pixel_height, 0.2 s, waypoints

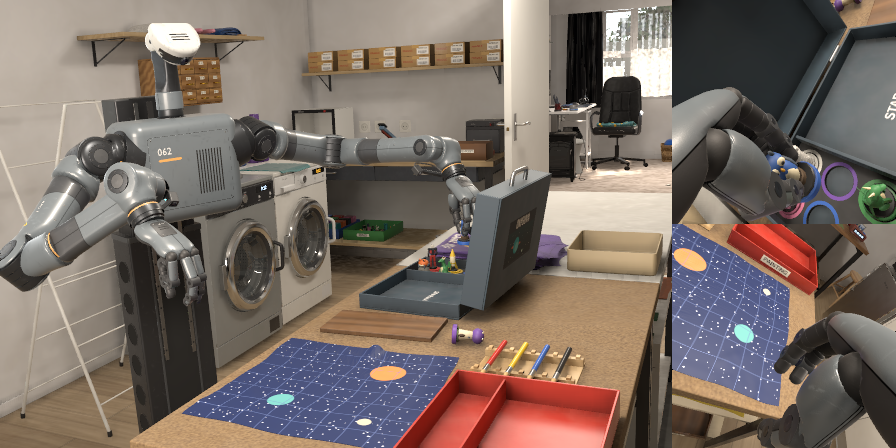R -296 369 1303, -1 100 0, 75 0 -67, 46, tips 17 15 123, 26 78 125, 6 78 124, -13 40 67. L 307 408 1906, 2 100 -1, -43 1 90, 16, tips 16 -30 123, 25 -62 125, 6 -62 124, -13 -42 57. Base. Camera 546, -1 19 98, 100 5 0

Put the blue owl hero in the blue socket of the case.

R181292177500500500501t500500500i500500500m500500500r500500499 L469232121501499500485t501489497i499506498m500504498r500501501 B500500500
